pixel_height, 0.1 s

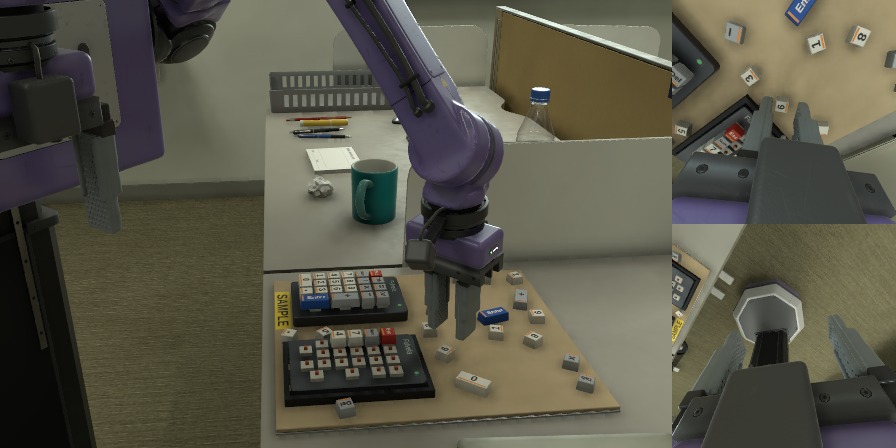R -205 196 421, 0 100 0, -57 0 -82, 94. L 130 411 657, 5 100 6, 75 0 -66, 26. Base. Camera 466, 0 40 91, 100 1 0

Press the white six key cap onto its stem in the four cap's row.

R040238270 L451319055 B500500500
